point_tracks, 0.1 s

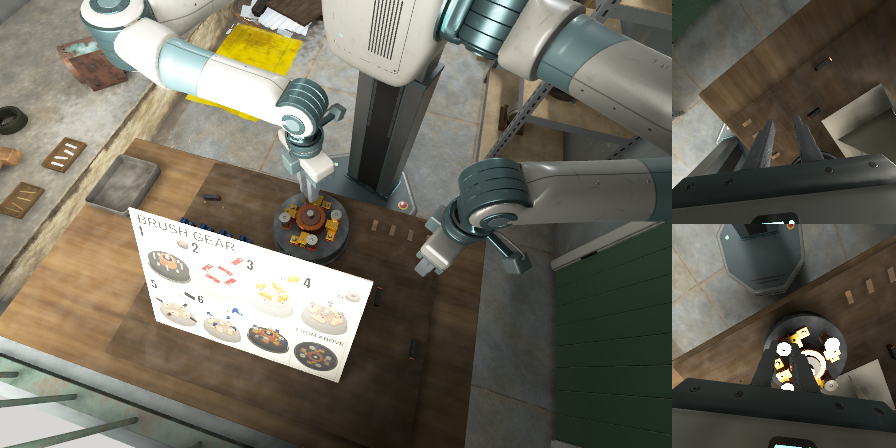R -62 -76 738, -3 43 90, 59 74 -33, 23. L 183 75 618, -4 43 90, -70 64 -33, 33. Base. Camera 746, 3 -43 -90
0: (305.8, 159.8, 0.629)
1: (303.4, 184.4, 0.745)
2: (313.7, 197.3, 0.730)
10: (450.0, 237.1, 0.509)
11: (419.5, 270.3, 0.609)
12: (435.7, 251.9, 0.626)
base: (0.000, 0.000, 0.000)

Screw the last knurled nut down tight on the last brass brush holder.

0: (306.0, 159.5, 0.628)
1: (308.0, 187.0, 0.741)
2: (308.7, 194.4, 0.732)
10: (450.0, 237.0, 0.509)
11: (419.5, 270.1, 0.609)
12: (435.7, 251.8, 0.626)
